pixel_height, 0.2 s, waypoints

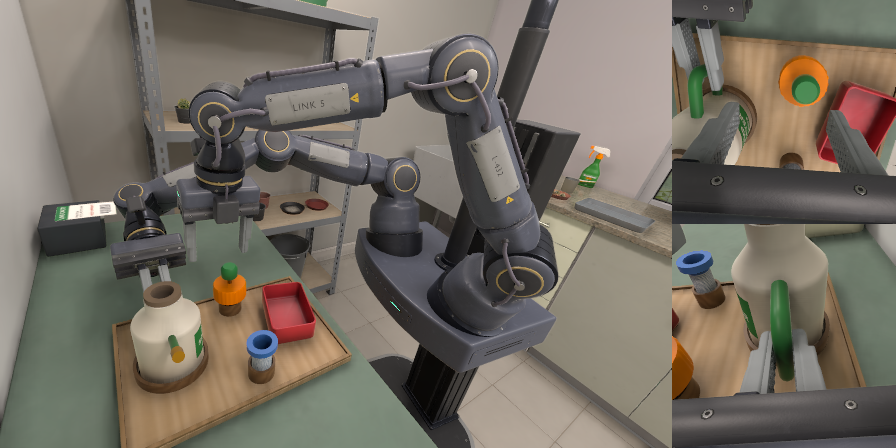R -243 393 413, 51 37 -77, -83 0 -55, 13. L -158 305 455, -8 100 6, 84 3 54, 72. Base. Camera 471, 6 46 89, 99 -13 0

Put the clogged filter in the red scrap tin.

R160300077500500500494 L208245181506485507500 B500500500
